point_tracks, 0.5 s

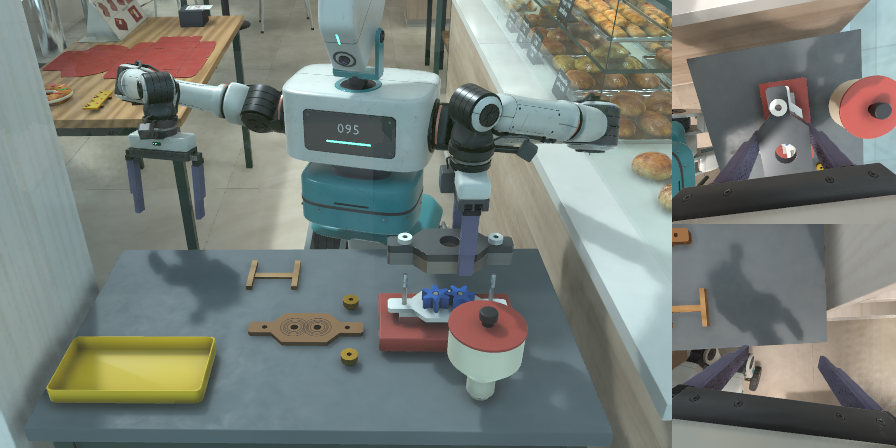R -354 -31 1401, -1 92 40, -97 -10 21, 128. L 213 48 1111, 3 85 53, -4 53 -85, 80. Base. Camera 788, -3 -85 -52
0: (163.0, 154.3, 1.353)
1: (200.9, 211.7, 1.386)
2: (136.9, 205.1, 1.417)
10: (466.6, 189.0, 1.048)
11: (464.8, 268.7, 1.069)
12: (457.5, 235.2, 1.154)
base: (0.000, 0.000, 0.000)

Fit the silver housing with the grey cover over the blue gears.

0: (163.0, 154.2, 1.354)
1: (200.9, 211.6, 1.386)
2: (136.9, 205.0, 1.417)
10: (468.4, 197.7, 1.048)
11: (466.0, 275.0, 1.073)
12: (459.6, 245.7, 1.147)
